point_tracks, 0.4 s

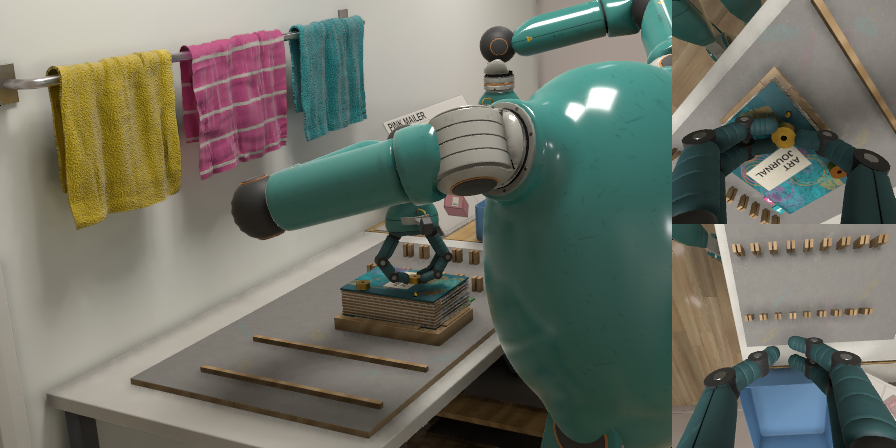R 330 -120 1997, 6 96 25, -84 -9 54, 8, tips 0 -13 145, 12 13 147, -12 12 146. L 135 99 1699, 7 97 25, -97 12 -19, 15, tips 0 18 129, 12 -14 130, -12 -14 131. Base. Camera 655, -7 -96 -26
0: (498.7, 102.8, 1.966)
1: (506.8, 163.0, 1.989)
2: (493.5, 162.3, 2.005)
3: (0.000, -0.013, 0.145)
4: (0.012, 0.013, 0.147)
5: (-0.012, 0.012, 0.146)
10: (410.4, 212.9, 1.669)
11: (404.2, 282.6, 1.696)
12: (424.2, 279.9, 1.702)
13: (0.000, 0.018, 0.129)
14: (0.012, -0.014, 0.130)
15: (-0.012, -0.014, 0.131)
base: (0.000, 0.000, 0.000)

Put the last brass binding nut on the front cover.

0: (498.7, 102.9, 1.966)
1: (506.8, 163.1, 1.989)
2: (493.5, 162.4, 2.005)
3: (0.000, -0.014, 0.145)
4: (0.012, 0.012, 0.147)
5: (-0.012, 0.012, 0.147)
10: (410.8, 220.5, 1.657)
11: (409.3, 290.4, 1.683)
12: (420.4, 288.2, 1.690)
13: (0.000, 0.012, 0.126)
14: (0.012, -0.008, 0.128)
15: (-0.012, -0.007, 0.127)
